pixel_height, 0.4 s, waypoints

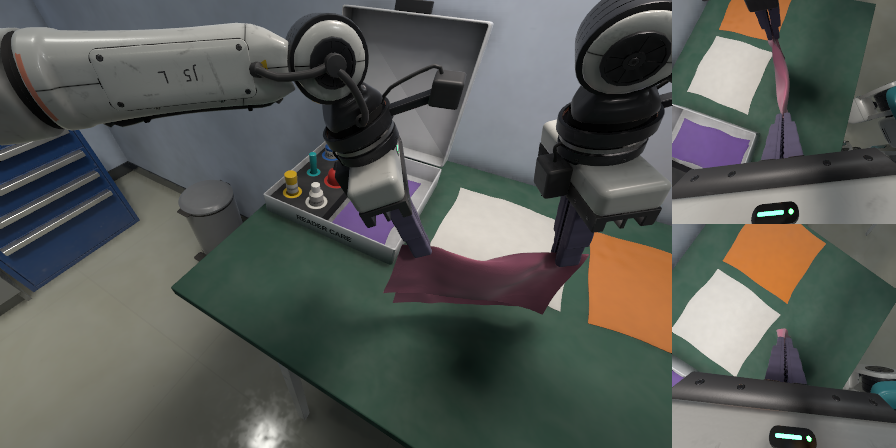R 302 307 243, 33 94 -3, -9 0 -100, 2. L 113 308 259, 48 88 -4, -8 0 -100, 2. Base. Head -5 46. Camera 482, 0 72 69, 100 0 0

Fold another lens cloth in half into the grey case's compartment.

R547212188501475501501 L417225188500476502501 B500500500 E501500
